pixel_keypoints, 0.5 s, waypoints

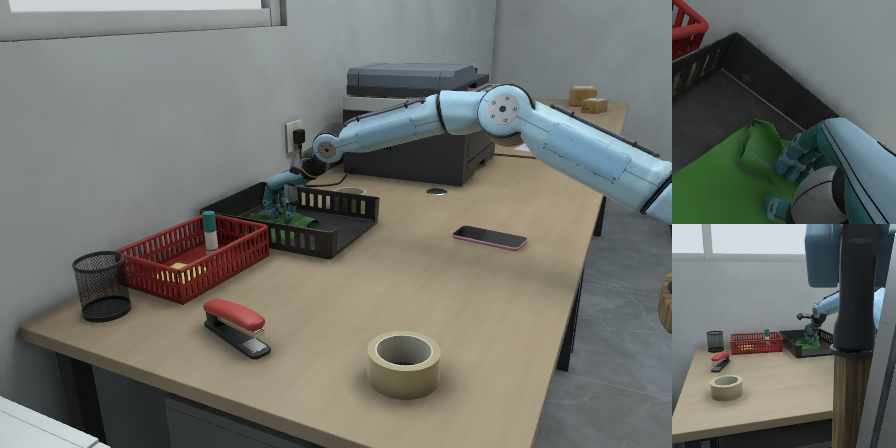R -135 -19 1393, -10 91 41, -87 -27 40, 21, tips 15 29 124, 21 65 125, 4 65 125, -12 65 121, -28 68 109. Camera 483, -2 -94 -35

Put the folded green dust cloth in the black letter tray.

R445420503452493500436488503t500496500i500502500m500503500r500503500l500502500
